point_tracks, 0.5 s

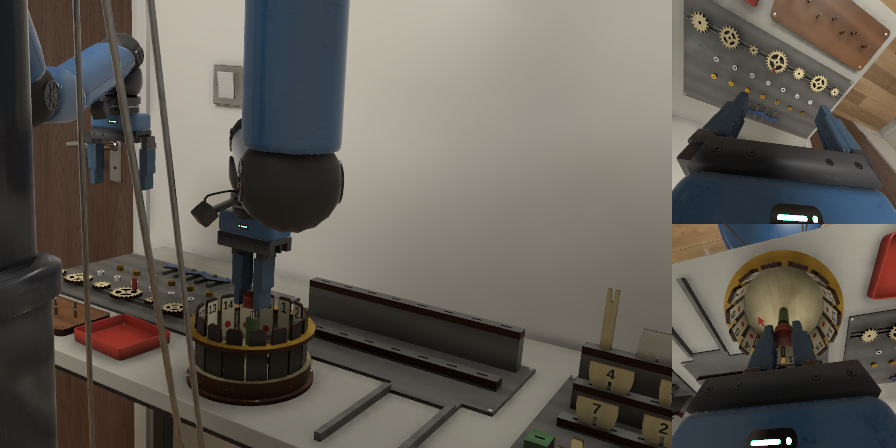R -119 104 1026, -6 97 22, -84 -17 52, 25. L -391 -81 1313, -6 97 22, -95 -12 29, 94. Base. Camera 455, 6 -97 -22
0: (254.2, 213.9, 0.999)
1: (263.7, 299.5, 1.014)
2: (239.3, 292.6, 1.037)
10: (120.1, 112.7, 1.287)
11: (94.0, 175.8, 1.329)
12: (148.0, 182.1, 1.297)
base: (0.000, 0.000, 0.000)

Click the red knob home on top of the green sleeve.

0: (254.3, 216.4, 1.000)
1: (256.9, 300.0, 1.021)
2: (246.0, 296.9, 1.031)
10: (120.1, 112.7, 1.287)
11: (94.0, 175.8, 1.329)
12: (148.0, 182.1, 1.296)
